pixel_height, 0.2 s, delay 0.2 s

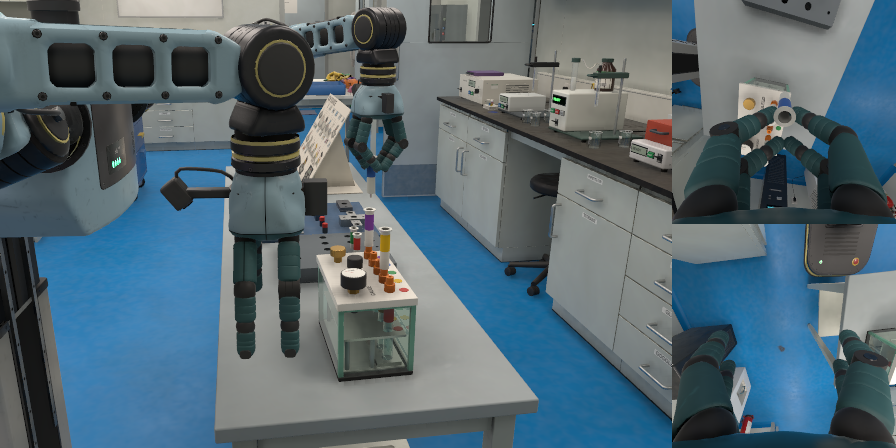R -61 261 532, 0 100 0, -6 0 100, 112, tips 19 -66 131, 19 66 131, -19 66 131, -19 -66 131. L 70 243 1055, 0 100 1, 93 -1 37, 10, tips 19 13 131, 19 -13 131, -19 -7 128, -19 7 129. Base. Camera 540, 0 32 95, 100 0 0

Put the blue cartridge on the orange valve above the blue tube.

R270306279500500500500 L377180288499519501490t500494498i500509496m500501500r500499499 B500500500
